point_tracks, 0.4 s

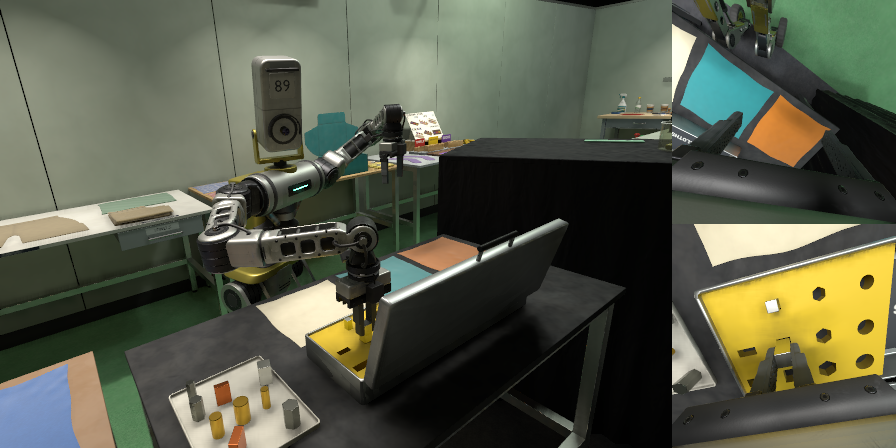R 63 218 838, 6 95 31, 81 -23 55, 19. L 196 -164 1358, 6 95 31, 53 -29 80, 110. Base. Camera 557, -6 -95 -31
0: (362.5, 274.4, 0.800)
1: (357.3, 329.1, 0.827)
2: (371.3, 322.3, 0.848)
10: (391.4, 140.3, 1.321)
11: (399.3, 172.0, 1.410)
12: (383.8, 179.4, 1.306)
base: (0.000, 0.000, 0.000)

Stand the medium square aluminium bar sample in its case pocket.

0: (362.7, 278.6, 0.803)
1: (358.7, 332.4, 0.832)
2: (370.4, 326.7, 0.849)
